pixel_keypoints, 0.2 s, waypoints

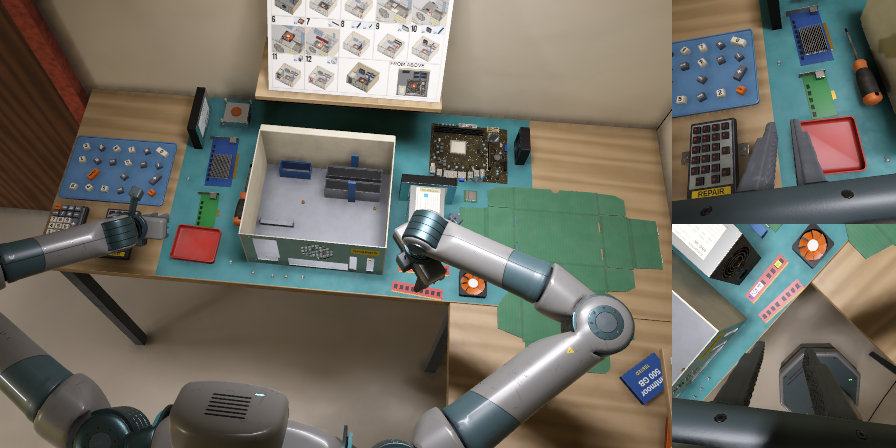R 170 115 1415, 2 38 92, 47 81 -35, 50. L -445 -15 1608, 8 -14 99, 99 10 -6, 18. Base. Camera 2401, -1 -45 -89

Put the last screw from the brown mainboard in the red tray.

R615553491600565491614606487 L307500500332491500317489500 B500500500
